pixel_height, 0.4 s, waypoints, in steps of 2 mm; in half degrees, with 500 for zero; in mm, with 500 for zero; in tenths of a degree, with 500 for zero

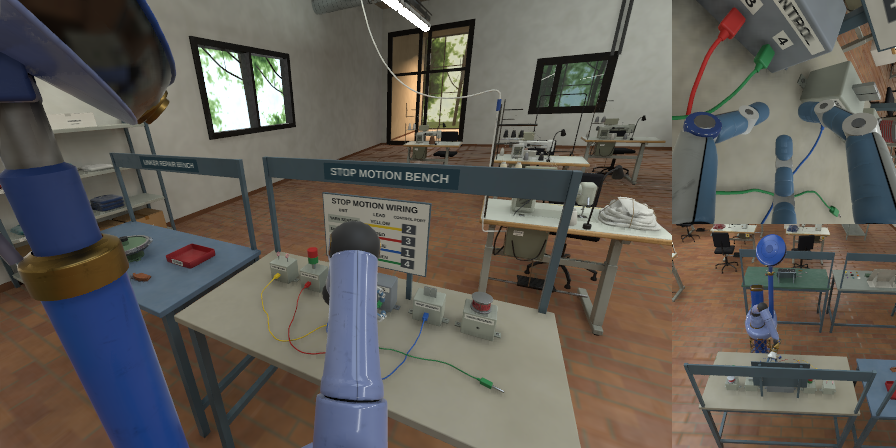R 114 647 842, 56 63 55, 83 -39 -40, 32, tips 0 -24 147, 21 12 147, -21 12 147. Base. Camera 1604, -2 37 93, 100 5 0

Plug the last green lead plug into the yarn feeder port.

R407319480498555503501i500500500m500500500 B500500500
